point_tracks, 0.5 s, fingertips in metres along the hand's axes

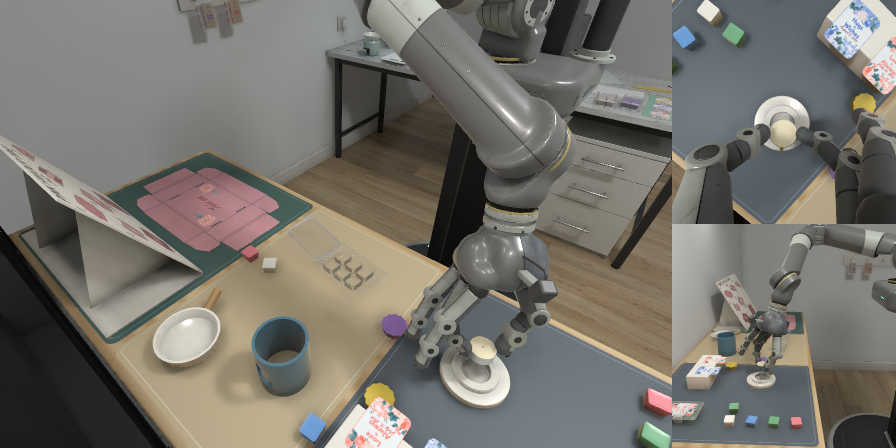R 211 168 516, -2 94 35, -100 -2 -1, 33, tips 0 -30 175, 30 95 177, 0 26 177, -30 95 177. Base. Camera 535, 0 -78 -63
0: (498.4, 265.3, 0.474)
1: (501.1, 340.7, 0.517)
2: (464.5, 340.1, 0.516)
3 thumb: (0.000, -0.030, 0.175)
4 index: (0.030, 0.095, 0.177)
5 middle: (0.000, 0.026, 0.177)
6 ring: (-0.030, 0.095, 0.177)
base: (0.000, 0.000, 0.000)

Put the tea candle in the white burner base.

0: (495.4, 276.9, 0.481)
1: (494.8, 350.4, 0.523)
2: (469.2, 351.3, 0.520)
3 thumb: (0.000, -0.024, 0.174)
4 index: (0.030, 0.094, 0.177)
5 middle: (0.000, 0.016, 0.174)
6 ring: (-0.030, 0.094, 0.177)
